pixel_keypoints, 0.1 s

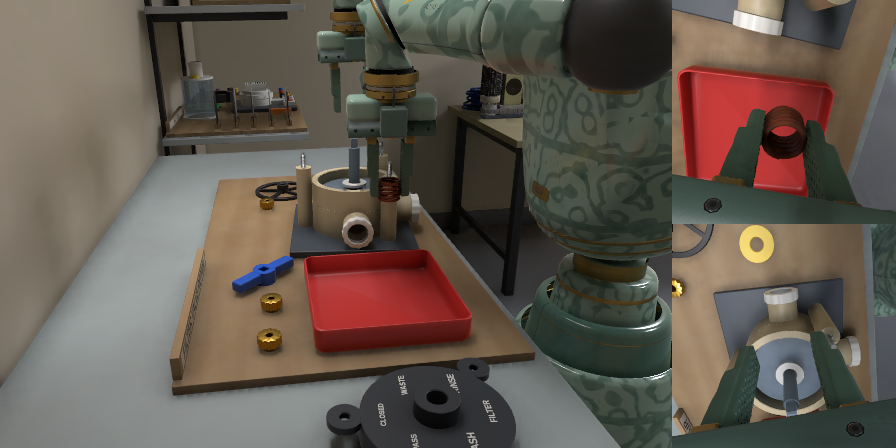R 28 -209 947, 2 92 38, 99 -8 12, 41. L 72 -51 733, 2 92 38, 100 -3 1, 30. Base. Camera 372, -2 -93 -37

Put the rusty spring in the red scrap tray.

R516217445499332449532330445 L557370502571499502542500502 B500500500
